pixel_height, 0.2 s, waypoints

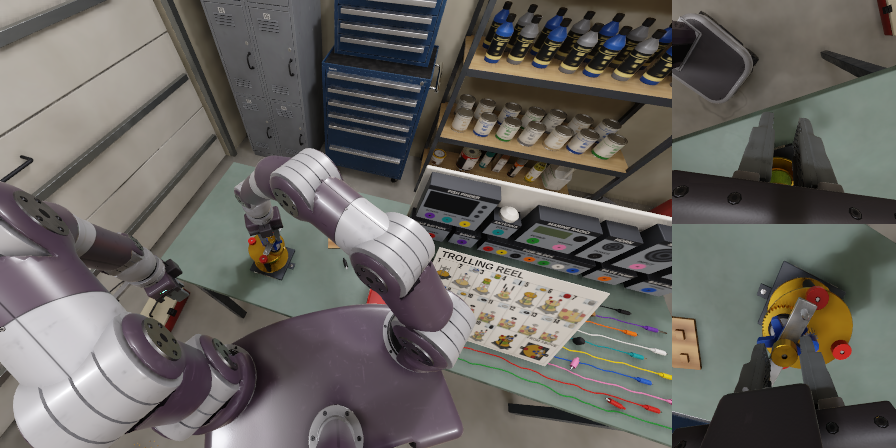R -204 696 397, 0 100 1, -95 0 -31, 31. L -409 652 210, -1 100 0, -67 0 74, 22. Base. Camera 892, 0 84 54, 100 0 0

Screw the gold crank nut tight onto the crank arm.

R270237197500500501483 L178290240
